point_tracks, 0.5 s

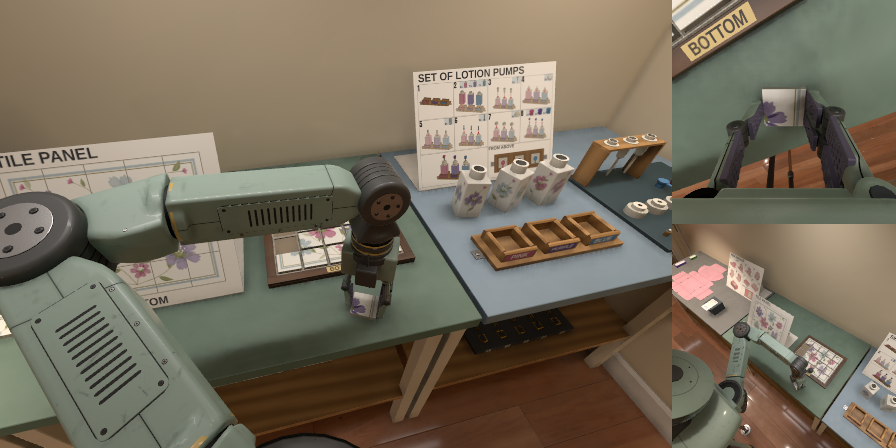R 54 139 570, 0 74 67, 97 15 -17, 47. Base. Camera 512, 0 -74 -68
0: (369.2, 254.6, 0.490)
1: (346.5, 295.0, 0.576)
2: (382.8, 302.1, 0.565)
base: (0.000, 0.000, 0.000)

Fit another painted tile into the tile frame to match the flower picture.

0: (351.0, 225.8, 0.492)
1: (335.1, 265.2, 0.587)
2: (363.0, 282.2, 0.558)
